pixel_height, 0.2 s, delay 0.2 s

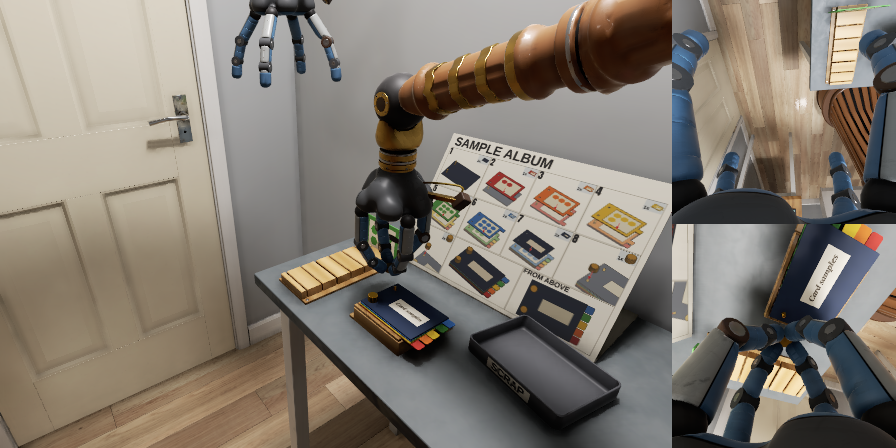R 97 396 636, 0 100 0, -97 0 -24, 10, tips 0 -13 177, 15 -1 177, 0 17 178, -15 -1 178. L -107 104 926, 0 100 0, 97 0 -23, 195, tips 0 110 179, 110 0 179, 0 -110 179, -110 0 179. Base. Camera 496, 0 45 89, 100 0 0

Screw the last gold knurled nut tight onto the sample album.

R391266092500500500490t500518489i471504480m500468477r529504480 L284071392
